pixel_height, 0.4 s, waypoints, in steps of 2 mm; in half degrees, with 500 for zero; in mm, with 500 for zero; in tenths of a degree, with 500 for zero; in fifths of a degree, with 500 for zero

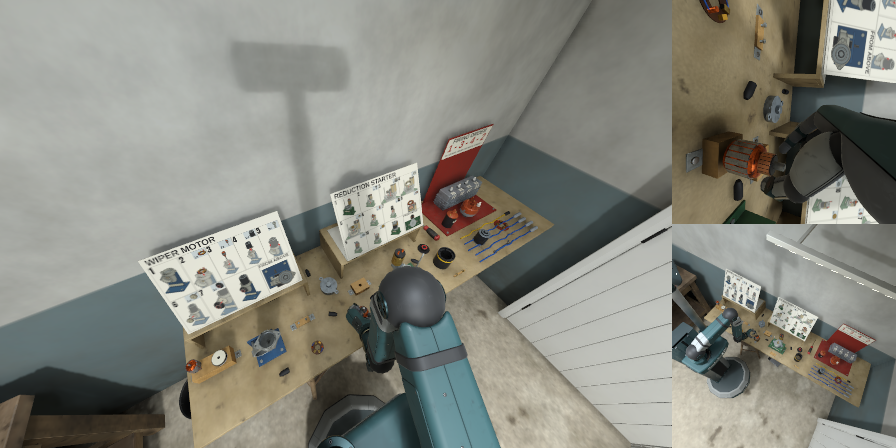R 101 854 291, 39 71 59, -83 0 56, 23, tips 15 20 124, 15 74 126, 6 43 75. Base. Head 62 50. Camera 961, 0 77 64, 100 0 0

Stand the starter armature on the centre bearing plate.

R362311047500500500501t500499501i500500500m500500500 B500500500
